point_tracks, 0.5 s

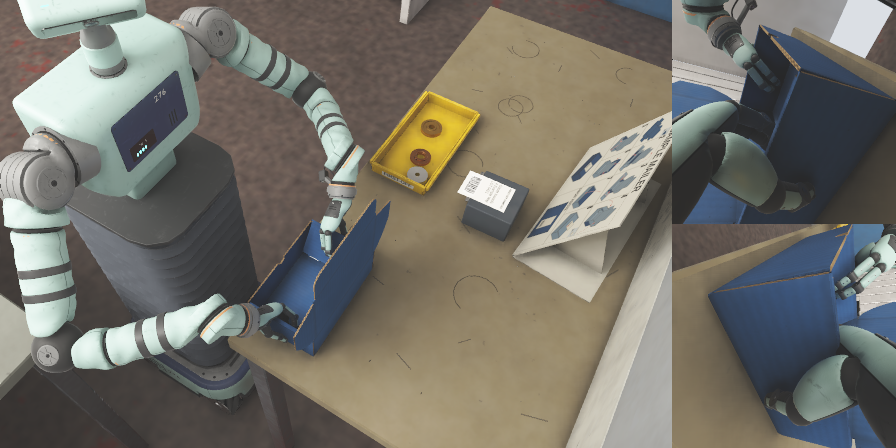R -104 232 1226, 42 72 55, 56 -69 47, 3, tips 11 32 103, 18 48 104, 2 49 103. L 8 53 1318, 28 79 55, 51 -60 61, 36, tips 13 -17 104, 18 -65 105, 3 -65 105. Base. Camera 2063, 0 -56 -83
0: (256.4, 296.7, 1.159)
1: (281.6, 338.6, 1.220)
2: (288.2, 330.0, 1.231)
3: (0.011, 0.032, 0.103)
4: (0.018, 0.048, 0.104)
5: (0.002, 0.049, 0.103)
10: (323.1, 203.4, 1.252)
11: (345.0, 239.0, 1.335)
12: (332.4, 254.7, 1.301)
13: (0.013, -0.017, 0.104)
14: (0.018, -0.065, 0.105)
15: (0.003, -0.065, 0.105)
base: (0.000, 0.000, 0.000)

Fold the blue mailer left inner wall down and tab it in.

0: (256.1, 298.7, 1.164)
1: (282.4, 339.9, 1.224)
2: (288.1, 332.5, 1.234)
3: (0.018, 0.067, 0.082)
4: (0.016, 0.027, 0.092)
5: (0.004, 0.037, 0.097)
10: (317.1, 210.4, 1.269)
11: (345.3, 244.0, 1.341)
12: (338.6, 253.7, 1.326)
13: (0.013, -0.026, 0.103)
14: (0.018, -0.057, 0.104)
15: (0.003, -0.061, 0.105)
